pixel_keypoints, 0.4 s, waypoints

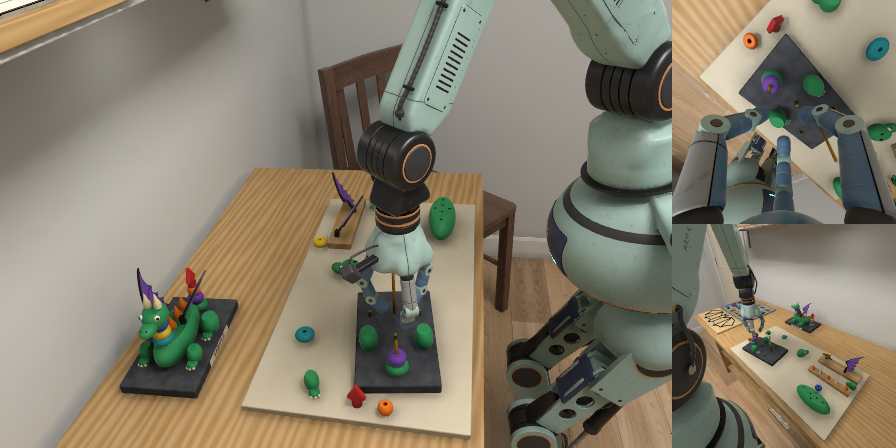R 95 123 829, 8 83 55, -18 -52 83, 38, tips 0 -27 147, 23 14 146, -24 13 147. Base. Camera 684, -8 -84 -54

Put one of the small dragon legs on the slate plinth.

R493564489515672499484648480t500500500i500500500m500500500 B500500500
